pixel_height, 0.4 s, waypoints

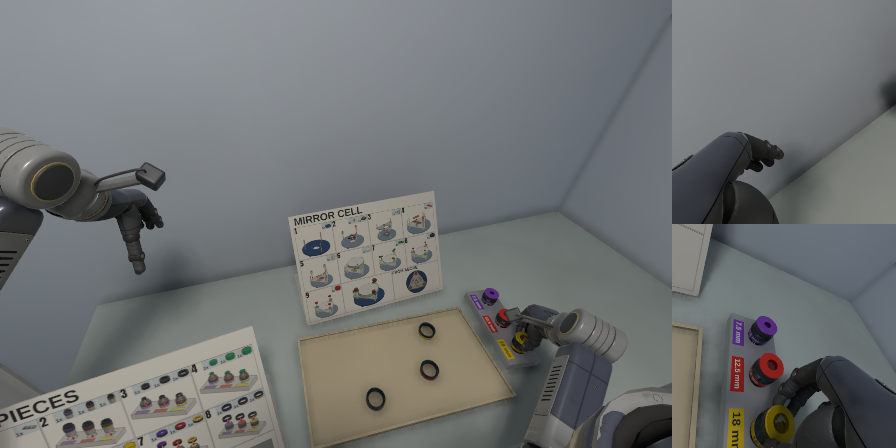R 450 651 374, 1 100 1, 38 -2 92, 28, tips 14 25 124, 24 68 125, 5 68 125, -10 40 61, -21 40 54. L -332 352 384, 0 100 0, 24 0 -97, 96, tips 15 12 123, 21 -106 124, 4 -106 125, -13 -107 122, -28 -104 102. Base. Camera 717, 0 63 78, 100 0 0

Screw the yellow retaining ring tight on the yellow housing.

R522340058499548500485t505539483i497482494m500481492r500501497l500501498 L148241364500500500500 B500500500
